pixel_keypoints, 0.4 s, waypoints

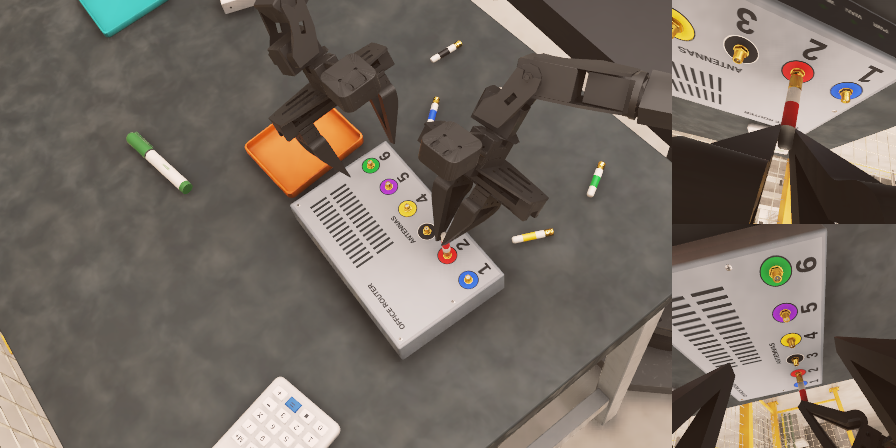R 37 -85 963, 47 73 49, 79 -60 13, 66. L 121 12 908, -38 79 48, 66 59 -46, 7. Camera 916, -18 -46 -87

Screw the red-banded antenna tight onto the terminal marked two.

R481268500503422500557362500 L674406484610526501602503500
